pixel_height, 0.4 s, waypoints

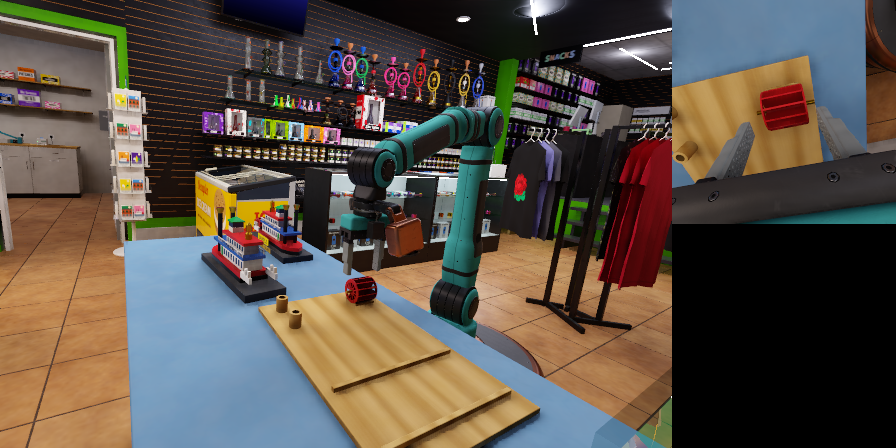R 79 251 734, 0 100 0, 86 0 51, 70. Camera 344, 2 21 98, 100 -7 0

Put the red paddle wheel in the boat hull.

R361278062499501500500
